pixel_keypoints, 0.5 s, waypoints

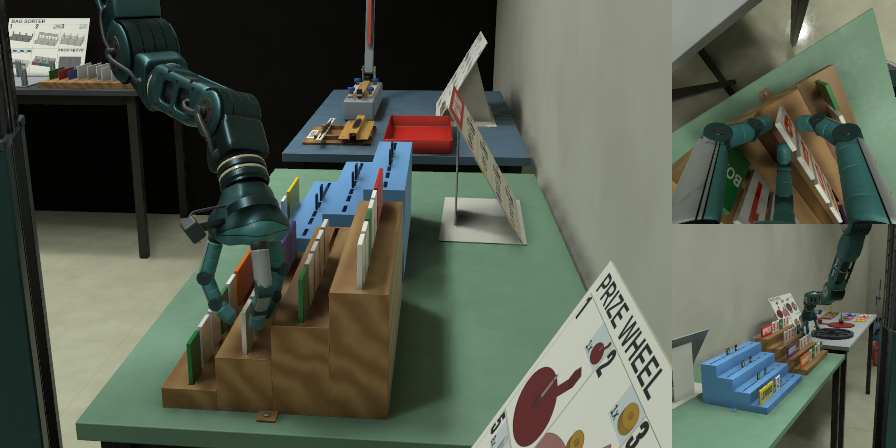R -105 107 1025, 0 98 22, -40 -20 90, 33, tips 0 -25 152, 22 13 153, -22 13 153. Base. Camera 519, -1 -95 -30

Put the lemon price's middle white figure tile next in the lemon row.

R412486500418635511410624490t500510500i486492497m510495500 B500500500
